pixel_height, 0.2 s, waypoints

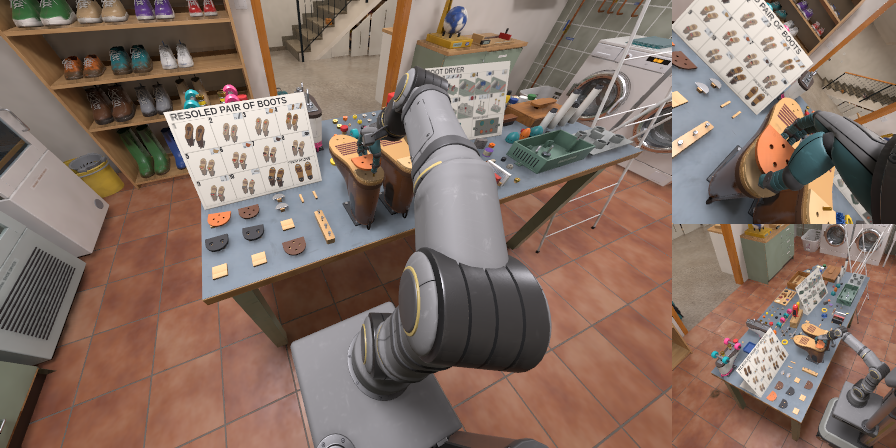R 79 323 475, 0 100 3, -36 -3 93, 51, tips 13 7 105, 17 70 105, 4 70 105. Base. Head -22 50. Camera 553, 0 77 64, 100 0 0

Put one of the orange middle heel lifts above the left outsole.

R372162225500500500485t502529495i499481497m500490498 B500500500 E500500
